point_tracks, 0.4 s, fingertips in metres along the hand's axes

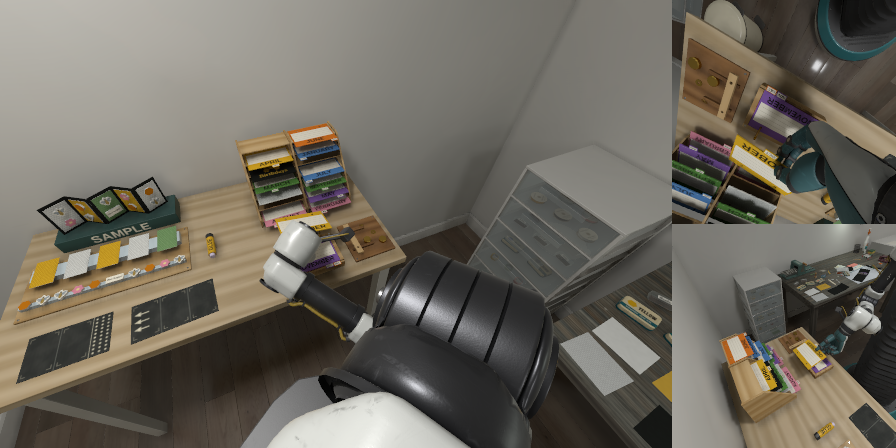R -90 25 760, -21 -50 84, 7 85 52, 0, tips 15 40 124, 24 53 124, 6 51 125, -10 42 56, -22 42 51. Base. Head -55 48. Camera 710, 0 -67 -74
0: (307.2, 259.3, 0.659)
1: (301.0, 229.1, 0.755)
2: (302.0, 235.2, 0.765)
3 thumb: (0.015, 0.040, 0.124)
4 index: (0.024, 0.053, 0.124)
5 middle: (0.006, 0.051, 0.125)
6 ring: (-0.010, 0.042, 0.056)
7 little: (-0.022, 0.042, 0.051)
base: (0.000, 0.000, 0.000)
head: (-0.956, 0.836)

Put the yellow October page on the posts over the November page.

0: (317.0, 283.9, 0.647)
1: (309.4, 248.3, 0.740)
2: (310.3, 254.1, 0.751)
3 thumb: (0.016, 0.053, 0.119)
4 index: (0.022, 0.048, 0.122)
5 middle: (0.005, 0.045, 0.122)
6 ring: (-0.010, 0.042, 0.057)
7 little: (-0.021, 0.042, 0.051)
